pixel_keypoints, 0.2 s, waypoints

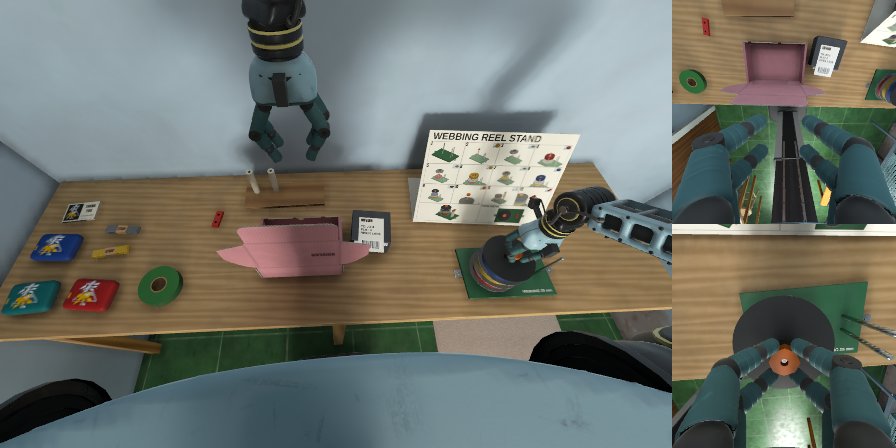R 470 73 707, 1 49 87, 100 2 -2, 11, tips 19 -12 131, 19 15 131, -19 14 131, -19 -14 131. L -66 -123 426, 1 60 80, 100 -5 3, 36, tips 18 26 131, 19 -26 131, -19 -26 131, -19 26 131. Base. Camera 1605, 0 -50 -87

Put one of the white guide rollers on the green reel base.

R709508500674540500682541500t500506500i500501500m500494500r500499500 L444260500477381500439383500t500500500i500500500m500499500r500501500 B500500500
